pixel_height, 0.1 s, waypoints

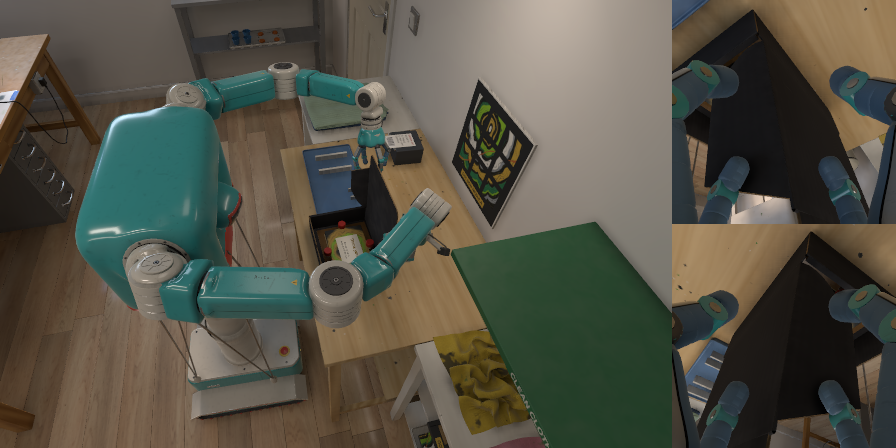R 181 826 592, -9 95 28, -100 -8 -6, 70, tips 0 -42 123, 42 0 123, 0 42 123, -42 0 123. L 113 826 884, 7 95 -30, 91 6 41, 71, tips 0 42 123, 42 0 123, 0 -42 123, -42 0 123. Base. Camera 1058, 0 78 62, 100 0 0

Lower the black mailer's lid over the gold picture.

R401238231506500501499t500500501i500500500m500500500r499500500 L372167231495500499501t500499500i500500500m500500500r500500500 B500500501
